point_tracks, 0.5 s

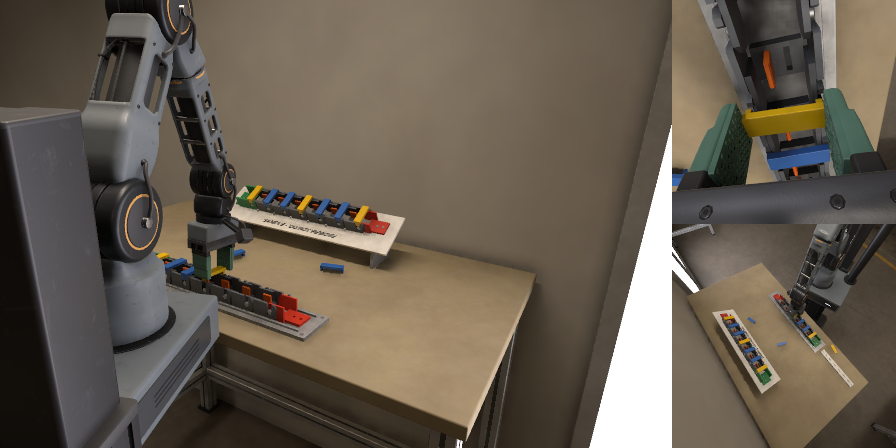R -256 91 1017, -6 96 27, -50 21 -84, 55. Base. Camera 489, 3 -95 -33
0: (212.5, 211.1, 0.984)
1: (225.3, 261.6, 1.048)
2: (199.9, 271.7, 0.985)
base: (0.000, 0.000, 0.000)

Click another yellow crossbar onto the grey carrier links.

0: (209.3, 216.1, 0.979)
1: (223.0, 265.4, 1.044)
2: (200.9, 276.0, 0.990)
